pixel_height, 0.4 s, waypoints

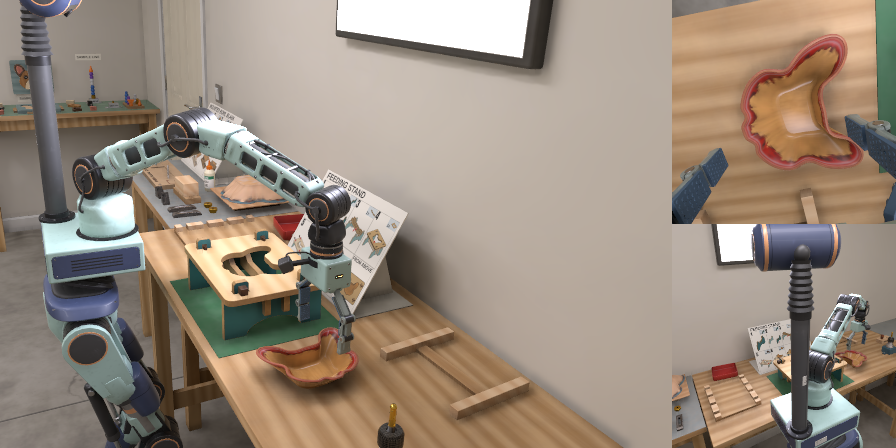R 1 657 1110, 0 100 1, -55 -1 83, 138. Base. Camera 768, 1 35 94, 100 -4 0

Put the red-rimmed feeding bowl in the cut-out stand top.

R321363042500501500500 B500500500
